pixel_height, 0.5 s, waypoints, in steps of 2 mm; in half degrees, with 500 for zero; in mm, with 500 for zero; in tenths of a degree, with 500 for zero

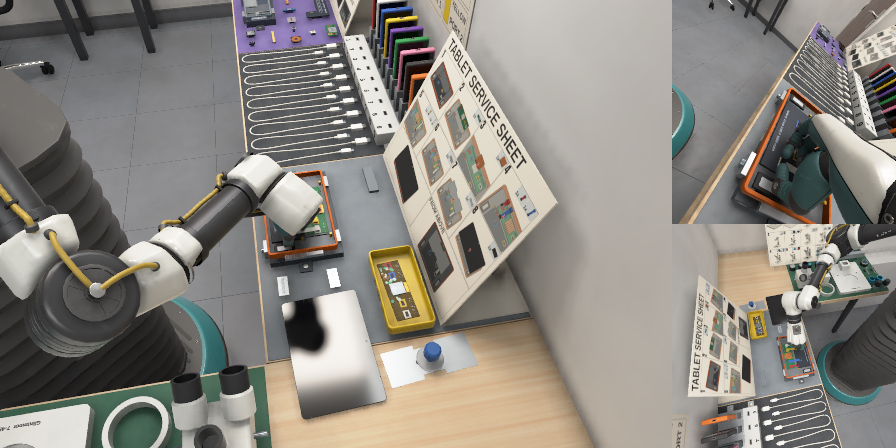R -105 761 615, 0 100 1, -16 -1 99, 2, tips 18 34 106, 19 57 108, 6 44 63, -10 43 56, -22 42 51. Base. Camera 1541, -1 77 64, 100 2 0

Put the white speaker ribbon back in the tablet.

R286233390500500500504t500498500i500505500m500499506r500498504l501498503 B500500500
